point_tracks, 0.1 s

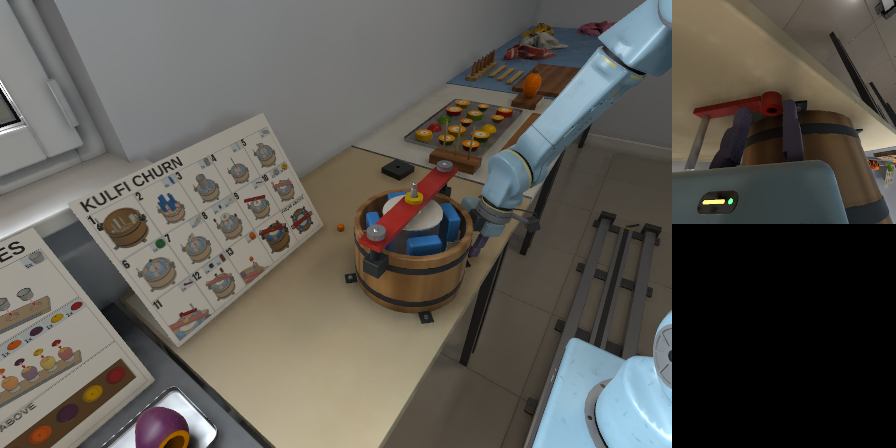R 295 54 774, -19 80 56, 23 59 -77, 38. Base. Camera 564, -6 -78 -62
0: (497.7, 201.5, 0.707)
1: (465.9, 239.8, 0.797)
2: (480.0, 257.4, 0.752)
base: (0.000, 0.000, 0.000)

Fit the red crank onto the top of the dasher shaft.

0: (496.8, 201.9, 0.710)
1: (465.1, 240.2, 0.799)
2: (479.1, 257.7, 0.754)
